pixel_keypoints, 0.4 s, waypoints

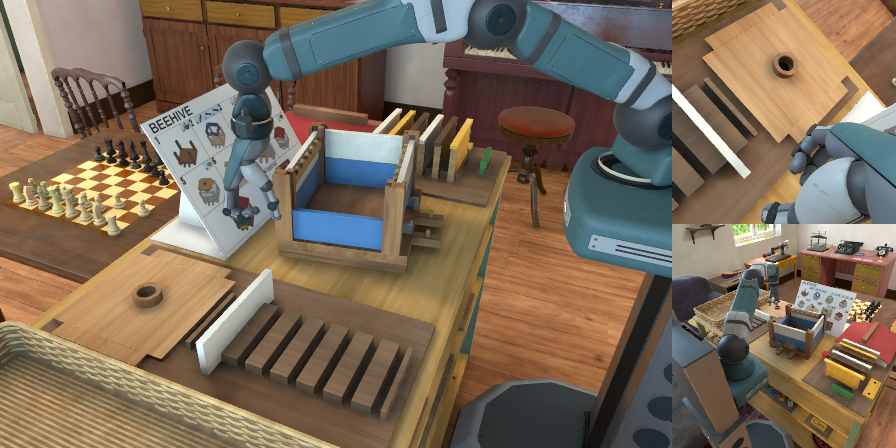R -107 -16 858, 55 79 26, -77 36 52, 21, tips 16 41 124, 23 75 95, 5 78 102. Base. Camera 611, 0 -85 -53

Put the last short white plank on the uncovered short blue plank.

R371500441426587434406599441t500500500i500499500m500499500 B500500500
